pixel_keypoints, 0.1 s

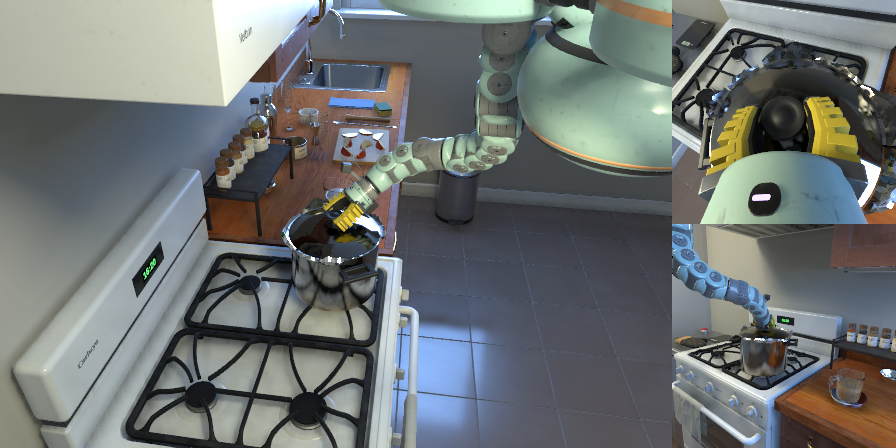R -4 -16 1336, -75 65 5, -39 -51 77, 43. Camera 971, 0 -83 -55

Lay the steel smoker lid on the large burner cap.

R533442500501496503494481498
